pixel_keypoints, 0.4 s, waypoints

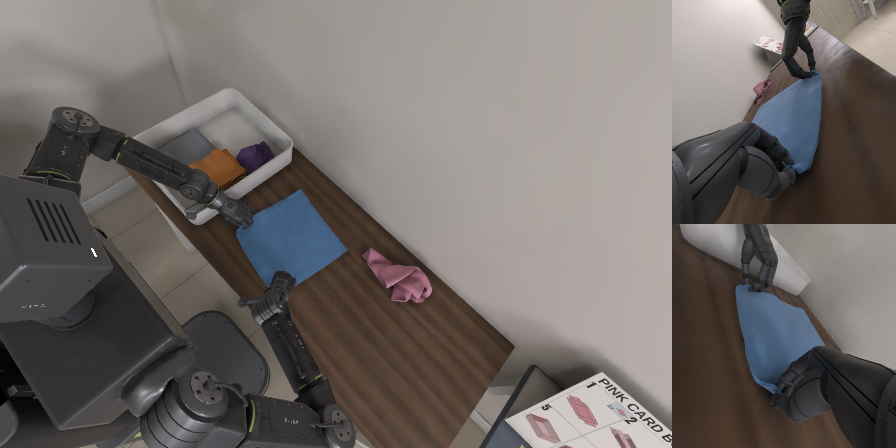R -170 190 1026, -12 42 90, 22 -88 43, 2, tips 14 34 103, 18 48 105, 4 49 104, -11 45 102, -23 46 92. L -303 5 1102, 3 46 89, -95 -25 17, 2, tips 13 -34 102, 18 -49 104, 3 -50 104, -11 -47 102, -23 -49 92. Base. Camera 1828, 13 -45 -89

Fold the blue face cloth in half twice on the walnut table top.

R441576502442596503443590500t500510496i499494498m500498499r500500500l500501500 L394474501401500501410503500t500504502i500500501m500501500r500503500l500503500 B500500500
